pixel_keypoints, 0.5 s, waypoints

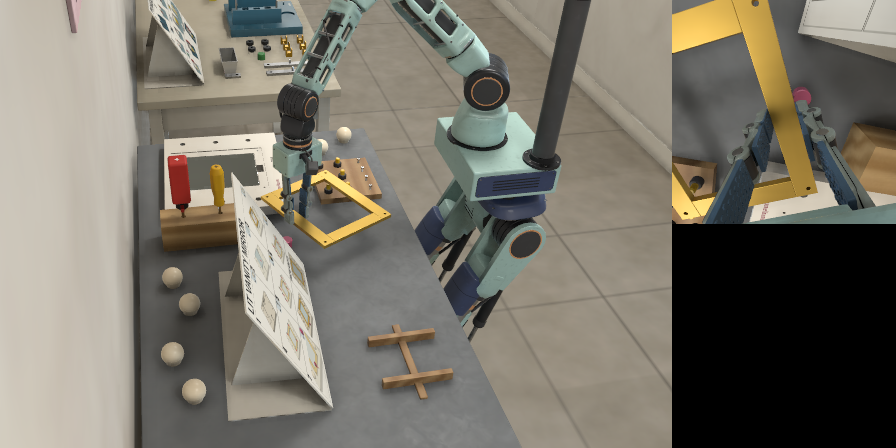R -91 -29 1748, -4 81 59, -77 35 -54, 29. Base. Camera 1109, 3 -80 -59

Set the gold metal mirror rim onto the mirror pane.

R414376543417438539414444545
